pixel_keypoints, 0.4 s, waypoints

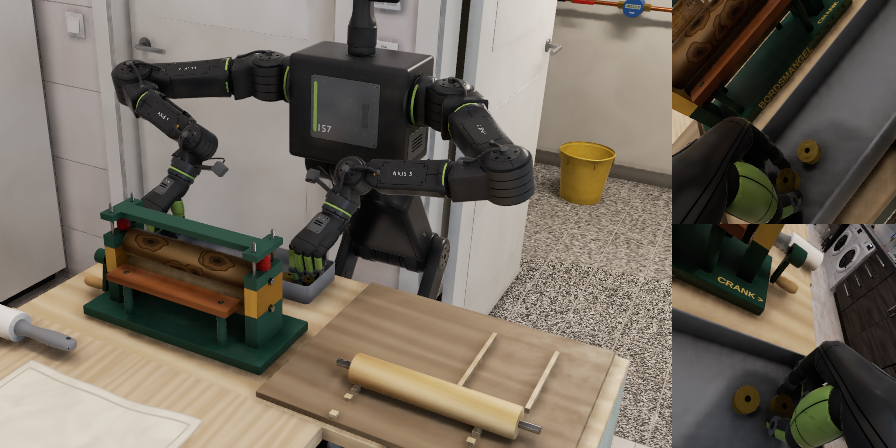R -360 38 1705, -2 91 41, -72 27 -64, 11, tips 15 28 124, 15 63 125, 7 45 63, -10 43 56, -22 42 51. L -55 107 1577, -3 91 42, 72 -27 63, 11, tips 15 -28 124, 15 -65 126, 6 -45 63, -10 -43 56, -22 -42 51. Base. Camera 1648, 3 -90 -42

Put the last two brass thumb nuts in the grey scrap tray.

R325443498338517501321527497t500488500i500513500m500500503r500500502l500500501 L472493498479570500463581496t500512500i500488500m500499502r500500501l501501500 B500500500
